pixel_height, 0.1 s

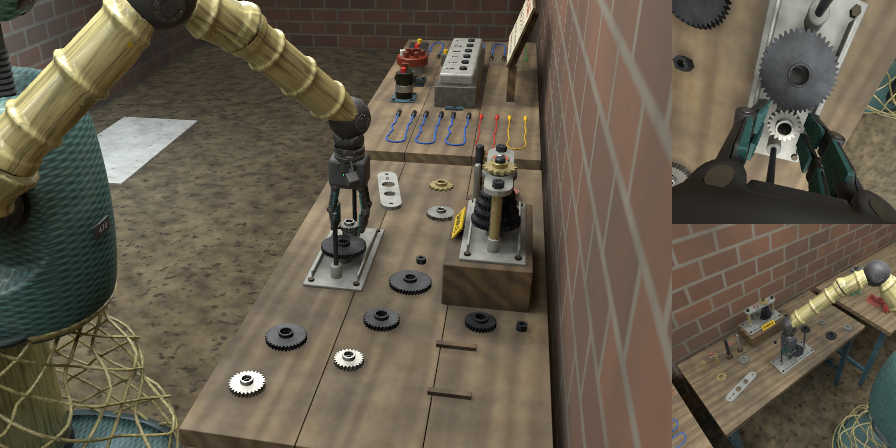R 11 711 1450, -2 100 1, -98 -2 22, 48. Base. Camera 784, -1 44 90, 100 3 0

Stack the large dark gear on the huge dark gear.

R348218077
